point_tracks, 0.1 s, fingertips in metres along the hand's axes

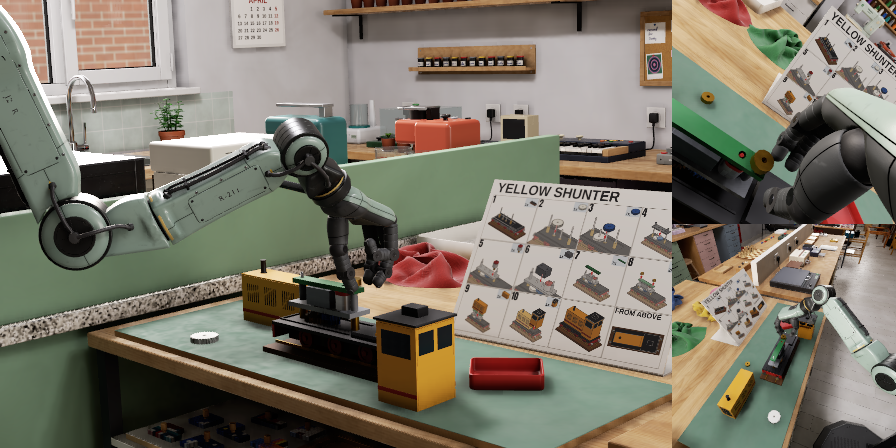R 41 86 1740, 8 98 20, 72 -19 66, 30, tips 18 32 149, 31 81 150, 8 81 150, -13 48 80. Camera 532, -4 -99 -17
0: (355.5, 203.4, 1.716)
1: (350.0, 281.0, 1.724)
2: (372.0, 274.0, 1.757)
3 thumb: (0.018, 0.032, 0.149)
4 index: (0.031, 0.081, 0.150)
5 middle: (0.008, 0.081, 0.150)
6 ring: (-0.013, 0.048, 0.080)

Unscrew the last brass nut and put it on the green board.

0: (341.7, 202.2, 1.730)
1: (336.4, 279.3, 1.738)
2: (358.4, 272.3, 1.770)
3 thumb: (0.019, 0.032, 0.149)
4 index: (0.031, 0.080, 0.149)
5 middle: (0.008, 0.080, 0.150)
